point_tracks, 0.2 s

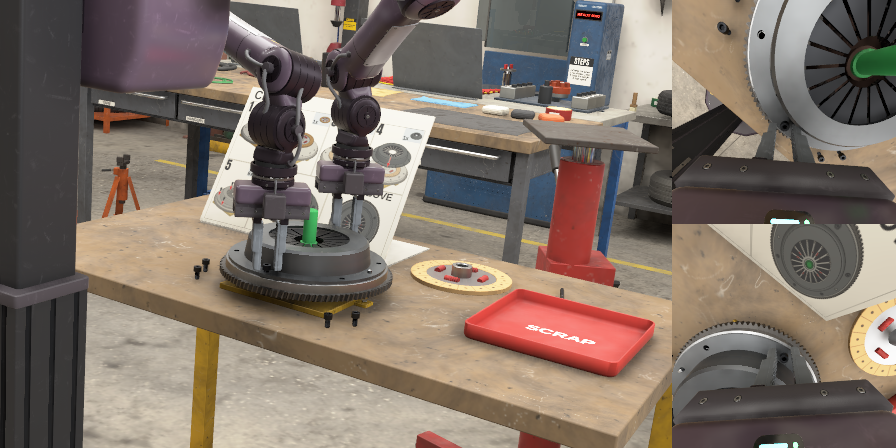R 15 15 1677, -9 97 24, 98 4 19, 20. L -104 57 1470, -8 97 25, 98 4 19, 21. Base. Camera 1296, 9 -97 -24
0: (350.0, 163.5, 1.648)
1: (332.3, 231.1, 1.674)
2: (354.8, 232.0, 1.681)
10: (271.7, 183.3, 1.441)
11: (279.5, 260.9, 1.474)
12: (252.9, 260.1, 1.466)
base: (0.000, 0.000, 0.000)

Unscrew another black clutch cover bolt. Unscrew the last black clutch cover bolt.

0: (350.7, 163.5, 1.648)
1: (330.9, 230.2, 1.678)
2: (357.8, 232.8, 1.677)
10: (271.4, 182.9, 1.441)
11: (279.2, 261.4, 1.470)
12: (252.6, 258.9, 1.471)
